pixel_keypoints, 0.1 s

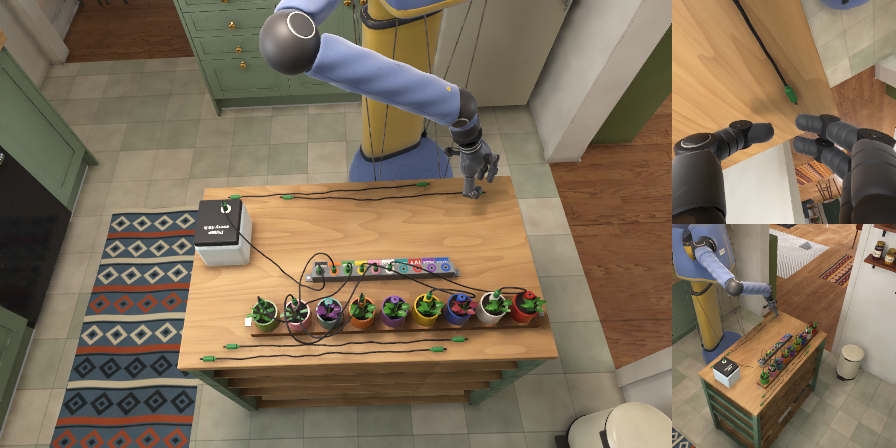R 437 -116 1330, 42 51 75, 52 -81 26, 23, tips 0 -24 159, 15 22 160, -15 22 160. Base. Camera 2071, -4 -50 -87

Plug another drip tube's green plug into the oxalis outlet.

R642401507640449509643428517t500500500i500500500m500500500 B500500500
